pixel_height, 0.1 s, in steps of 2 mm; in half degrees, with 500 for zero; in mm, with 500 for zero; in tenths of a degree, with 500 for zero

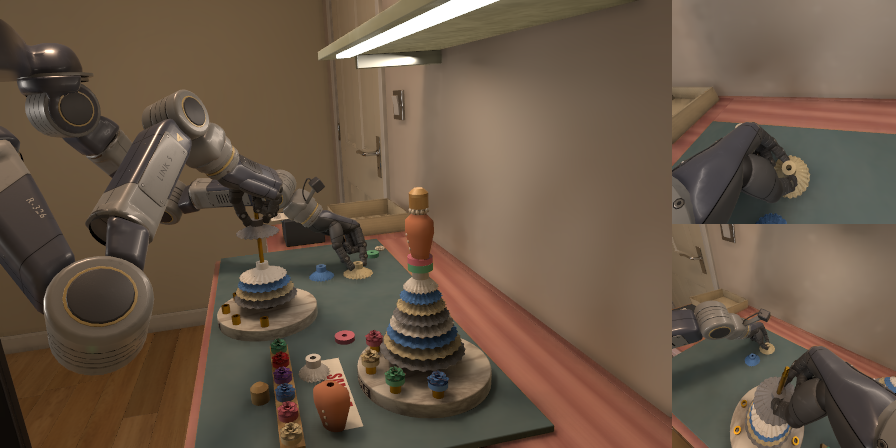R -152 203 799, -15 91 40, 93 0 36, 8, tips 16 29 124, 15 62 125, 7 44 66, -10 41 59, -21 41 53. L 20 367 989, 31 87 -39, -78 0 -62, 10, tips 15 -28 125, 15 -62 127, 7 -43 74, -10 -40 66, -21 -39 59. Base. Camera 1245, -2 27 96, 100 7 0

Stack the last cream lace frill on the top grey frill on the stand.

R259239501500500500492t500505500i501496499m500500500r500500500l500500501 L356261439500500500490t501494498i501507497m500500499r500500499l500500499
